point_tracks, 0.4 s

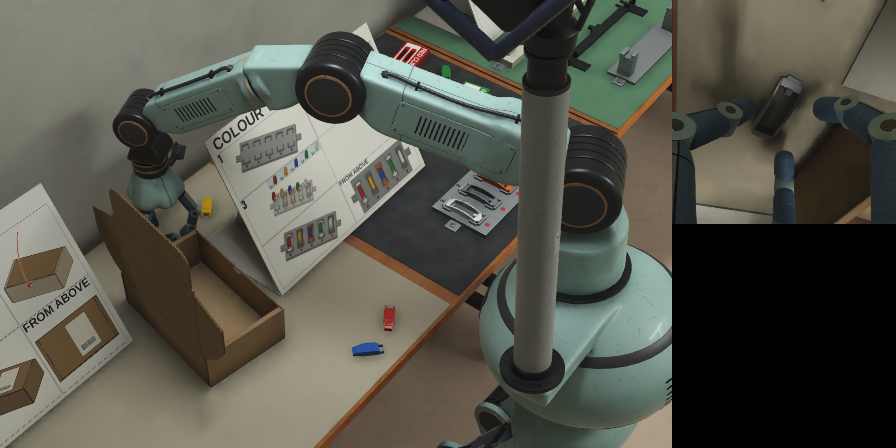R -300 15 1797, 2 72 70, 64 53 -56, 52, tips 0 -34 147, 29 17 147, -30 17 146. Base. Camera 2131, 0 -70 -71
0: (153.1, 180.4, 1.714)
1: (151.9, 220.8, 1.818)
2: (174.5, 242.9, 1.777)
3: (0.000, -0.034, 0.147)
4: (0.029, 0.017, 0.147)
5: (-0.030, 0.017, 0.146)
base: (0.000, 0.000, 0.000)

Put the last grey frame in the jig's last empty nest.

0: (151.8, 184.1, 1.718)
1: (150.4, 224.5, 1.822)
2: (173.5, 246.2, 1.782)
4: (0.029, 0.018, 0.146)
5: (-0.030, 0.018, 0.146)
